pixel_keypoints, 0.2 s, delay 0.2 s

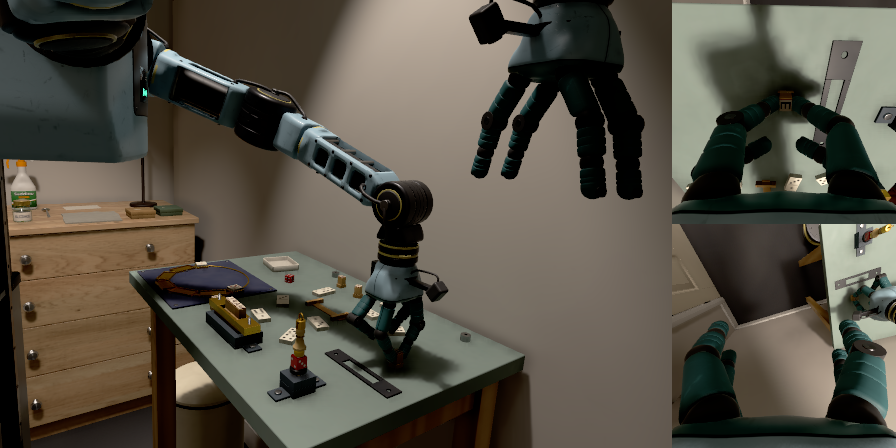R 184 -45 404, -6 98 20, -34 -21 92, 112, tips 19 -66 131, 19 66 131, -19 66 131, -19 -66 131. L 82 186 707, -6 98 20, -79 7 -60, 8, tips 18 13 132, 19 -10 133, -19 -20 109, -19 20 109. Base. Camera 343, 6 -98 -20

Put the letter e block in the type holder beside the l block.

R729205500773435500658411500i500500500 L562512485551629489560625482t500490496i500515493m500500501r500500500 B500500500
